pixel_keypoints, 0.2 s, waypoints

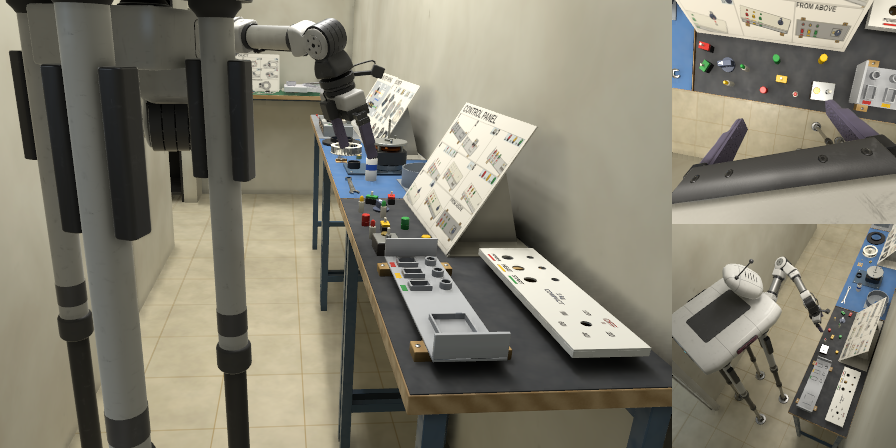R 43 -160 1135, 29 85 44, 44 29 -85, 110. Base. Camera 405, 3 -95 -32

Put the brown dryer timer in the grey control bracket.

R507305485515381486538398479
